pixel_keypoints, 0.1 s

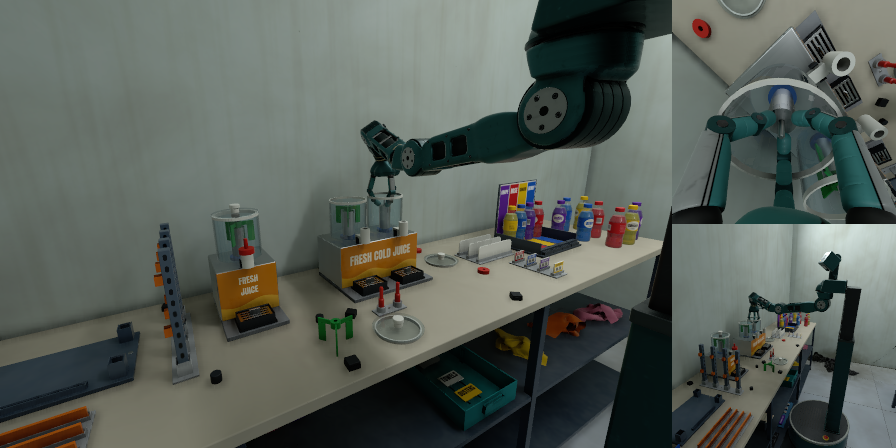R 171 -76 1093, 3 97 24, -66 20 -73, 24, tips 0 -20 150, 17 10 151, -18 11 151. Base. Camera 452, -4 -97 -24

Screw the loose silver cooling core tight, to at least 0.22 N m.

R548416503550466498545468508t500499500i498499498m503498498 B500500500
